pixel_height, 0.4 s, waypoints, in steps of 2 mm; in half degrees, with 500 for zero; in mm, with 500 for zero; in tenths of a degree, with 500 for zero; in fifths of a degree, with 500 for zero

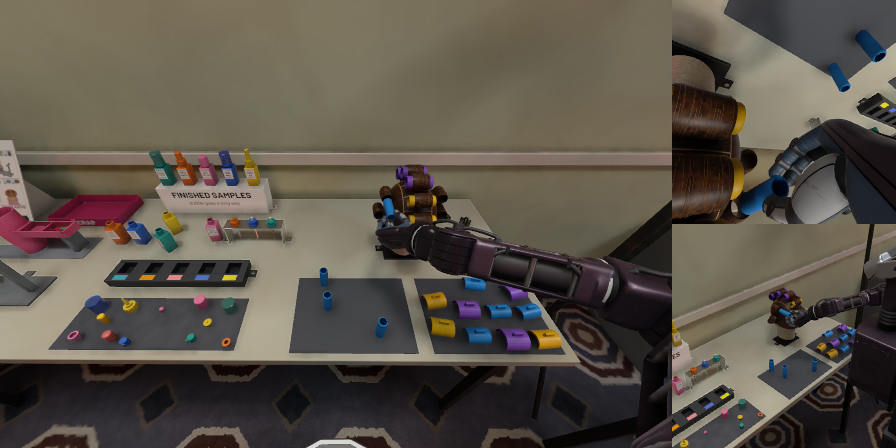R 130 368 430, 0 0 100, -65 76 0, 15, tips 12 25 104, 20 51 105, 5 53 105, -8 36 47, -18 35 42. Base. Head 0 42. Camera 1336, 0 67 74, 100 0 0

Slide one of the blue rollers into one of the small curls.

R390211484497501499485t502514496i498492497m500494498r500500500l500500500 B500500500
